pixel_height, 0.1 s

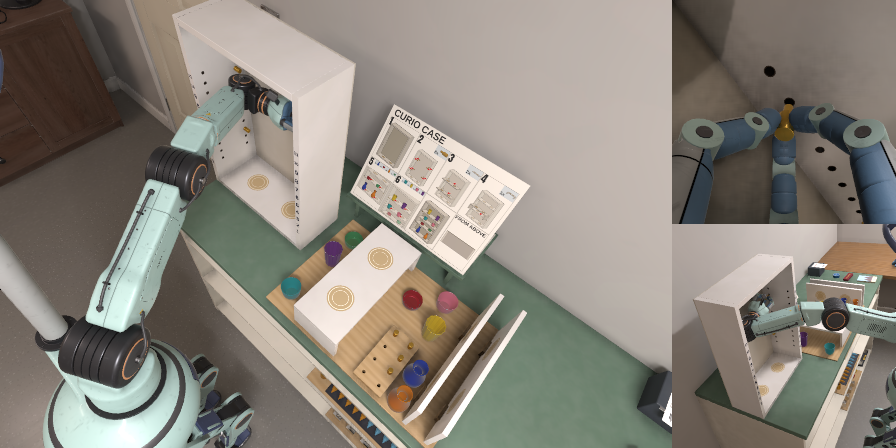R 7 684 780, 87 0 -50, -25 87 -43, 7, tips 0 -11 146, 11 6 146, -9 5 146. Base. Camera 1071, 5 82 57, 100 -7 0

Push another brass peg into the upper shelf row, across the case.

R321127388500500500515t501524485i470480473m528483476 B500500500
